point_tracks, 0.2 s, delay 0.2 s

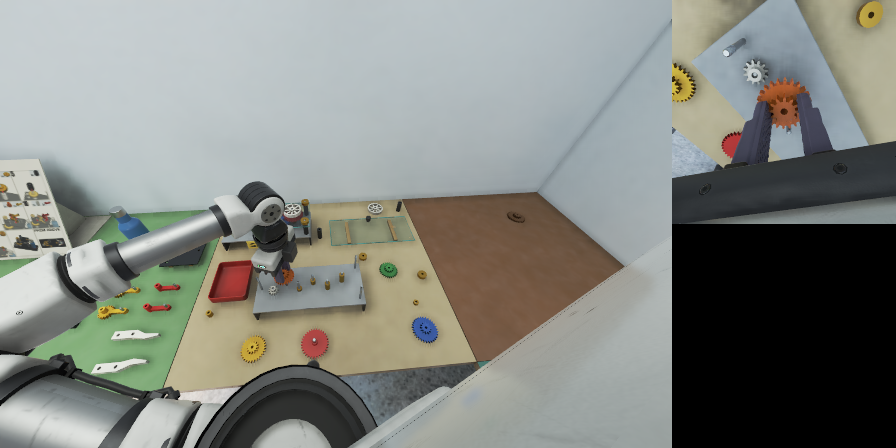R -133 121 561, 0 70 71, 26 -69 68, 25. Base. Camera 590, 0 -71 -71
0: (272.2, 240.3, 0.476)
1: (277.9, 279.2, 0.546)
2: (285.5, 264.1, 0.577)
base: (0.000, 0.000, 0.000)

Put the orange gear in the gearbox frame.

0: (273.0, 243.2, 0.482)
1: (280.7, 276.9, 0.561)
2: (284.1, 270.2, 0.574)
